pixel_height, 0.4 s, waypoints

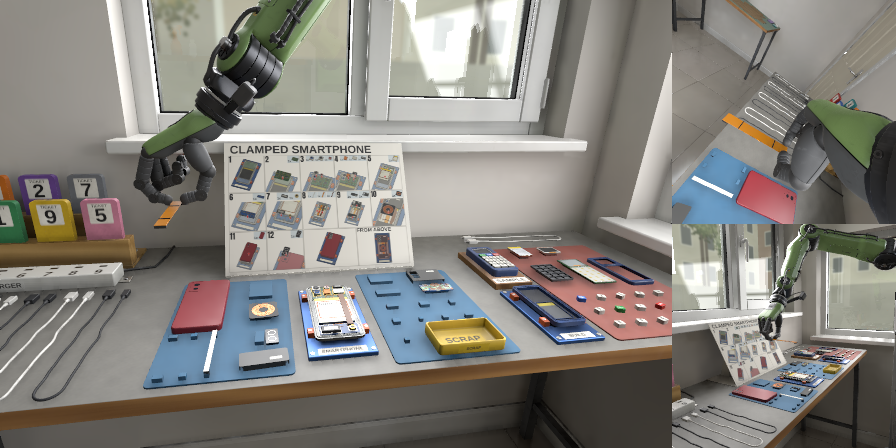R -225 158 533, -4 100 0, -99 -4 -15, 3, tips 18 33 106, 19 58 108, 7 45 63, -10 42 56. Base. Camera 375, 1 32 95, 100 -2 0

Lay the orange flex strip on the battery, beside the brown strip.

R266255120500500500497t501503498i501495498r500500500 B500500500
